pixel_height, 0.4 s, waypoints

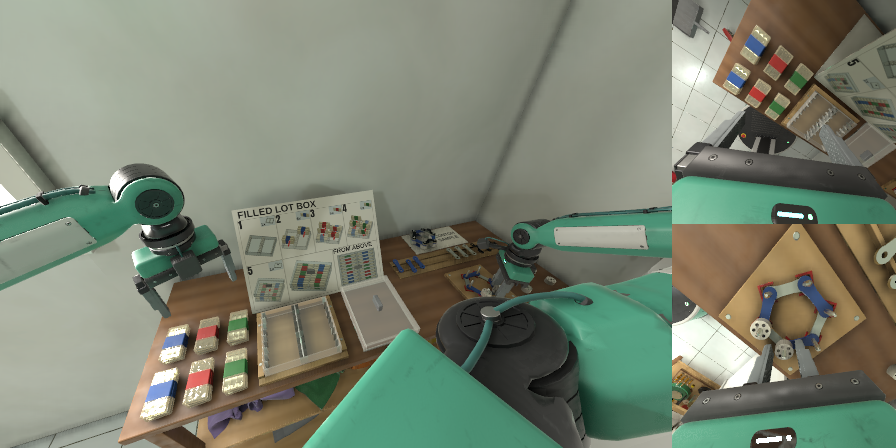R 494 553 442, 0 100 1, 29 0 96, 33. L -261 354 277, 0 100 0, 73 0 69, 110. Base. Camera 589, 0 58 82, 100 0 0

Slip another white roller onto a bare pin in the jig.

R499285043500499500500 L200290235500500500500 B500500500
